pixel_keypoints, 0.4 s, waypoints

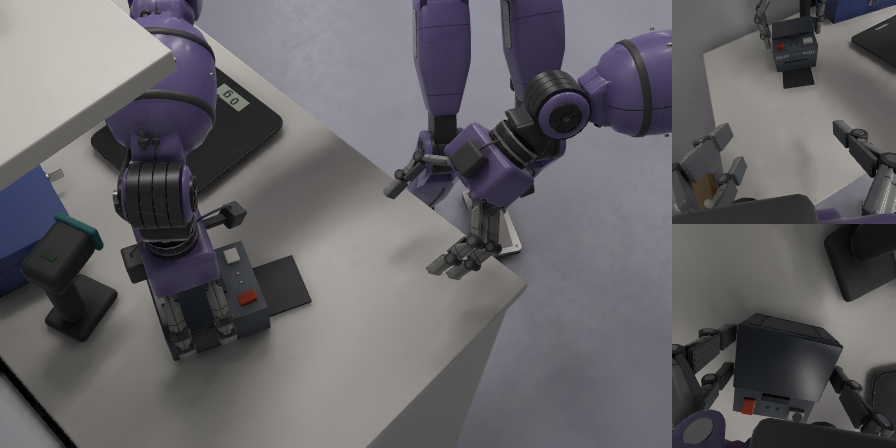R -189 101 1108, 0 53 85, -37 -78 50, 128. L 104 14 1120, -68 65 35, -46 -75 48, 128. Camera 1033, 0 -54 -84

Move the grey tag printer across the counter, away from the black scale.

R342545499369669506345559493 L642424500
